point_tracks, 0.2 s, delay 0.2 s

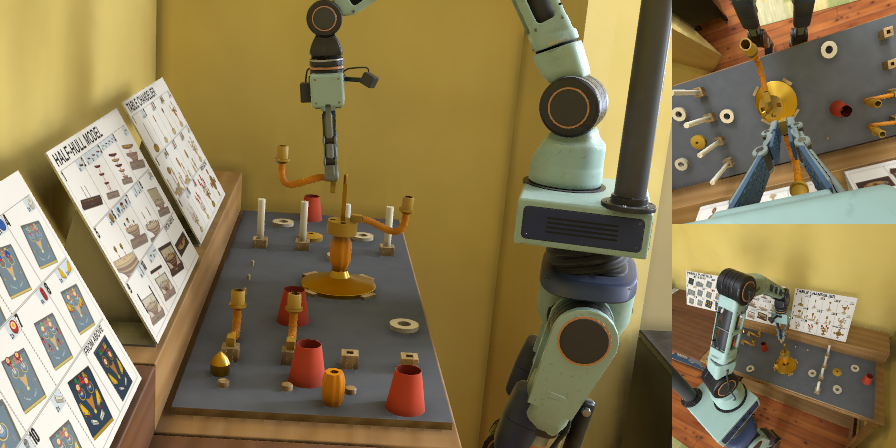R -9 -106 1805, 4 97 25, -2 25 -97, 13. Base. Camera 1418, 6 -96 -26
0: (327.5, 104.3, 1.775)
1: (330.5, 165.6, 1.821)
2: (330.1, 169.0, 1.789)
base: (0.000, 0.000, 0.000)

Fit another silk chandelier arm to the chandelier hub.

0: (325.3, 119.4, 1.798)
1: (328.2, 179.9, 1.842)
2: (328.1, 182.9, 1.816)
